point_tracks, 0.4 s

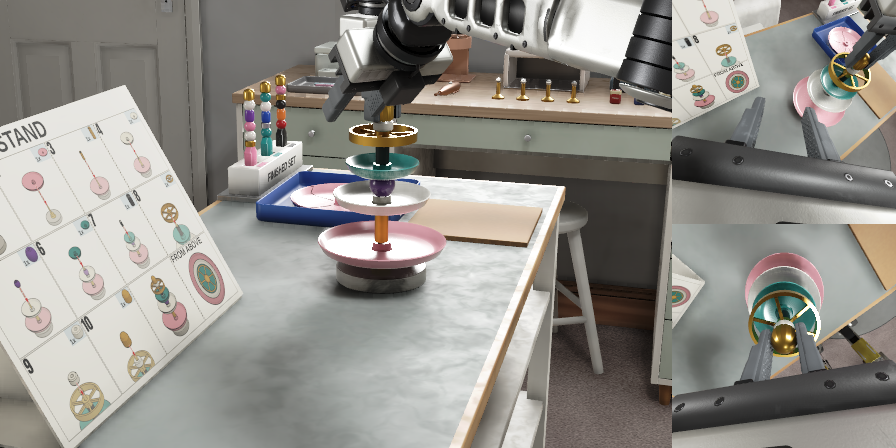R 59 -145 1333, 0 95 30, 74 -20 64, 27. L 20 -128 1136, -37 41 83, 87 -15 47, 44. Base. Camera 484, 0 -96 -30
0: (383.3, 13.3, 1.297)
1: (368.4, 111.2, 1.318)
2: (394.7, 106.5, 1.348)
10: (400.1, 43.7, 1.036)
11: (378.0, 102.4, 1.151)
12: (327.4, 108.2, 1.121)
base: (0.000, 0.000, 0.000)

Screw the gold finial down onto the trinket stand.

0: (383.9, 13.2, 1.297)
1: (367.6, 108.7, 1.333)
2: (397.4, 109.0, 1.332)
10: (400.5, 43.5, 1.036)
11: (378.3, 102.2, 1.151)
12: (327.7, 108.1, 1.121)
